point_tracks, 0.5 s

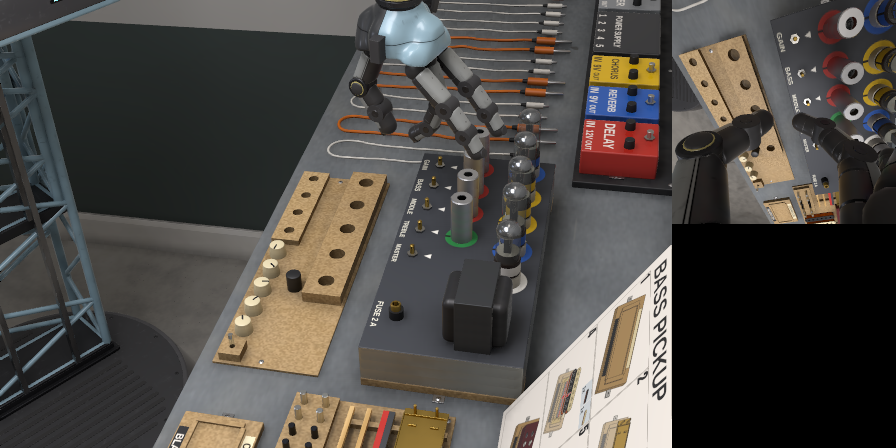R 89 -133 1360, 6 80 59, 85 27 -46, 20, tips 0 -24 174, 30 122 159, 0 19 176, -30 122 159. Camera 867, -7 -80 -59
0: (399.8, 41.0, 1.289)
1: (389.2, 119.9, 1.369)
2: (415.4, 126.6, 1.351)
3: (0.000, -0.024, 0.174)
4: (0.030, 0.122, 0.159)
5: (0.000, 0.019, 0.176)
6: (-0.030, 0.122, 0.159)

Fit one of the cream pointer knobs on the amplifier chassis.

0: (324.6, 93.9, 1.281)
1: (331.7, 164.0, 1.370)
2: (329.5, 184.0, 1.332)
3: (0.000, -0.027, 0.175)
4: (0.030, 0.125, 0.157)
5: (0.000, 0.024, 0.178)
6: (-0.030, 0.125, 0.157)
